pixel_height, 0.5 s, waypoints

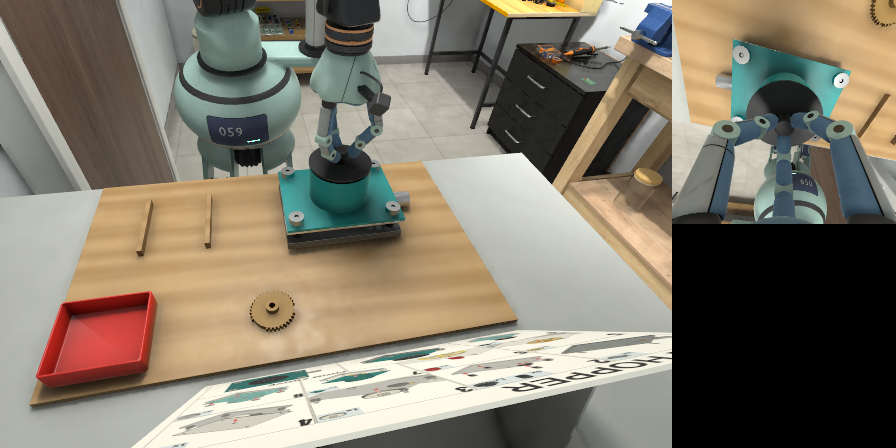R 25 326 489, 0 100 -1, -100 0 8, 18, tips 0 -17 146, 15 8 146, -14 8 147. Base. Camera 470, 3 71 71, 100 -5 0

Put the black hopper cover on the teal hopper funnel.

R340150139500501500485t500501500i499500500m501500500 B500500500
